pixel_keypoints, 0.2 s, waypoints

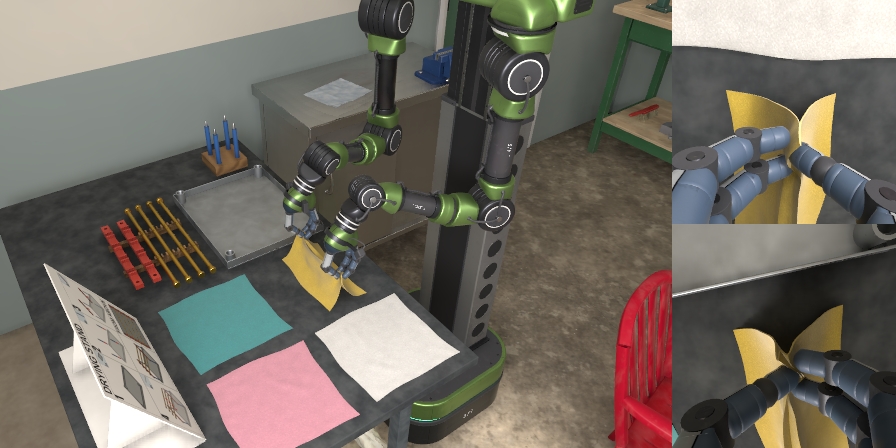R -98 27 1668, 1 79 61, 88 -29 37, 0, tips 0 2 142, 12 15 143, -12 12 145. L 13 125 1538, 0 79 61, -85 32 -42, 0, tips 0 12 142, 12 -5 143, -12 1 145. Base. Camera 1918, 0 -80 -61

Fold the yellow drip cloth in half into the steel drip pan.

R461449490460504490466500490t500518489i500491497m500482493 L504504490501561490507557490t500483491i500509495m500517491
